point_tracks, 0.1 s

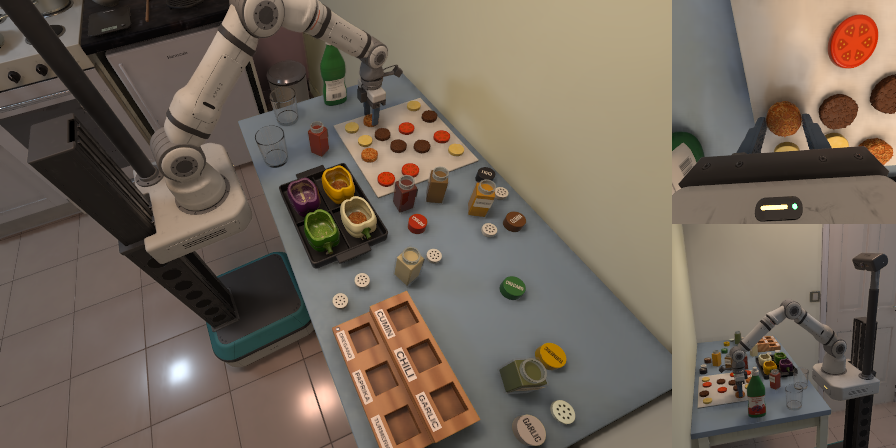R 122 -373 1152, 7 57 82, 39 74 -54, 51. Base. Camera 787, -7 -56 -83
0: (370.8, 84.0, 1.053)
1: (365.5, 109.7, 1.171)
2: (374.7, 121.5, 1.133)
base: (0.000, 0.000, 0.000)

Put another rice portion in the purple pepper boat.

0: (371.0, 80.4, 1.043)
1: (365.7, 106.8, 1.161)
2: (374.8, 118.3, 1.123)
